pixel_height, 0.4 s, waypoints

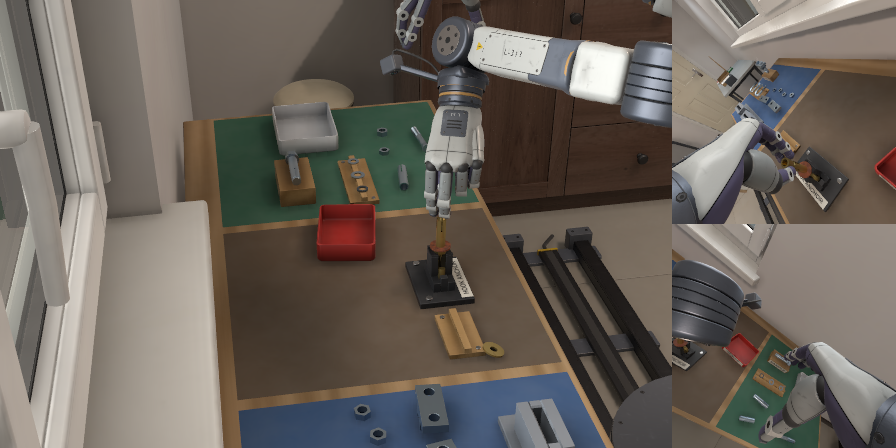R 149 575 1443, 0 100 0, -99 0 -14, 96, tips 15 -12 123, 21 106 124, 4 106 125, -13 107 122, -28 104 102. L 127 728 1204, 0 100 0, 22 0 98, 10, tips 15 -33 124, 24 -57 126, 6 -59 125, -10 -43 56, -22 -42 51. Camera 867, -2 53 85, 100 3 0

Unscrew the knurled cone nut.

R444036293 L441203139500601500506t500502500i500495499m500498500r500501502l500500500
